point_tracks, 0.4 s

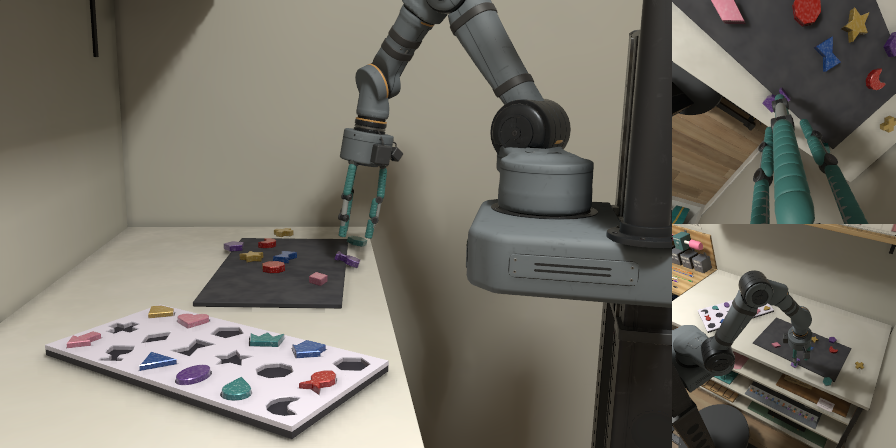R 34 9 1435, -16 97 19, -98 -17 4, 54. Base. Camera 1197, 0 -98 -20
0: (361.6, 169.7, 1.412)
1: (369.4, 230.8, 1.433)
2: (333.8, 224.5, 1.436)
base: (0.000, 0.000, 0.000)

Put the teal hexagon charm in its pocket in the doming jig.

0: (367.4, 166.1, 1.515)
1: (372.1, 223.9, 1.529)
2: (340.1, 215.8, 1.546)
